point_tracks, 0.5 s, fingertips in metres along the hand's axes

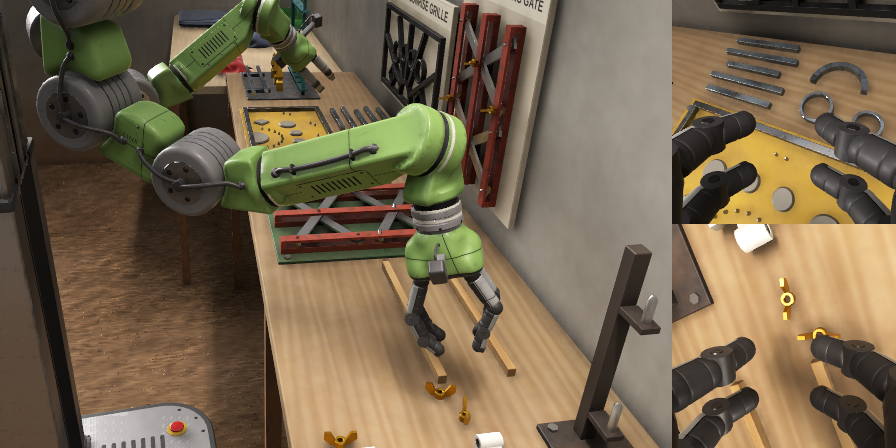R 154 142 832, 20 94 28, -96 13 25, 34, tips 18 -25 147, 18 25 147, -18 25 146, -18 -25 147. L -41 -345 1527, 44 31 84, 54 66 -52, 36, tips 18 26 147, 18 -26 147, -18 -26 147, -18 26 146. Base. Camera 1447, 5 -88 -46
0: (441.9, 247.4, 0.798)
1: (478.4, 333.5, 0.825)
2: (435.7, 337.4, 0.838)
3 thumb: (0.018, -0.025, 0.147)
4 index: (0.018, 0.025, 0.147)
5 middle: (-0.018, 0.025, 0.146)
6 ring: (-0.018, -0.025, 0.147)
10: (291.6, 46.5, 1.426)
11: (323.8, 80.6, 1.513)
12: (311.0, 67.7, 1.542)
13 thumb: (0.018, 0.026, 0.147)
14 index: (0.018, -0.026, 0.147)
15 middle: (-0.018, -0.026, 0.147)
16 ring: (-0.018, 0.026, 0.146)
base: (0.000, 0.000, 0.000)

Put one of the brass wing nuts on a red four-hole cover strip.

0: (482.1, 309.6, 0.753)
1: (489.7, 391.4, 0.809)
2: (446.1, 389.2, 0.809)
10: (291.8, 46.5, 1.425)
11: (323.9, 80.6, 1.512)
12: (311.1, 67.6, 1.541)
16 ring: (-0.018, 0.026, 0.147)
